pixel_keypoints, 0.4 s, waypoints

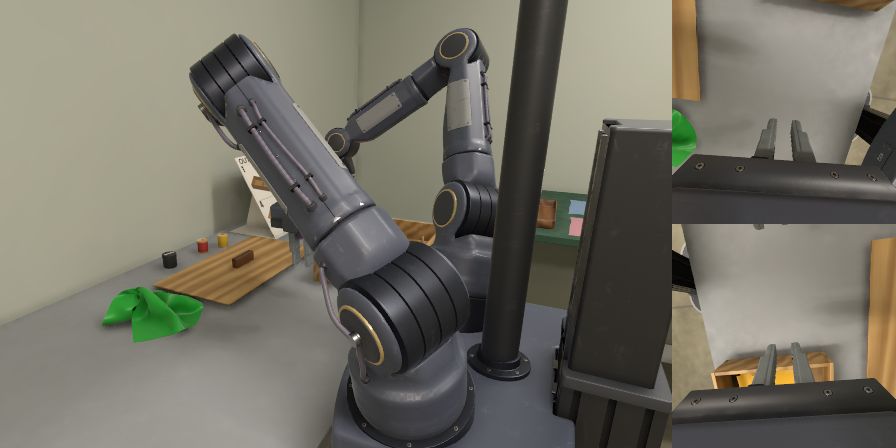R -3 34 1090, -8 99 14, -89 -13 43, 18. L -71 73 961, 3 93 37, 92 12 -37, 18. Base. Camera 510, 1 -95 -30

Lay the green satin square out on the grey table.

R456446489462524485443518499 L386484426407571433378568428 B500500500
